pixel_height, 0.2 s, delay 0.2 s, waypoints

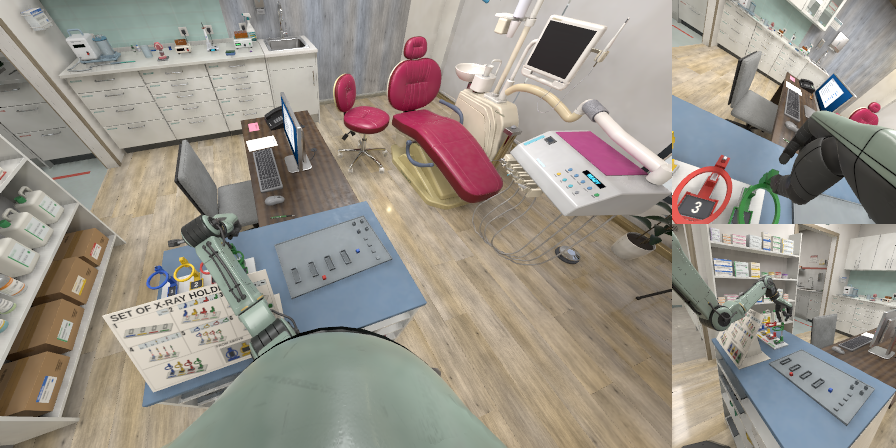R -389 709 507, -3 100 5, -12 -5 99, 9, tips 19 36 149, 21 77 150, 8 53 89, -14 48 79. Base. Camera 895, 0 77 64, 100 0 0

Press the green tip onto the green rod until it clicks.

R228240185500499500491t500508500i501493500m500500500r500500500 B500500500
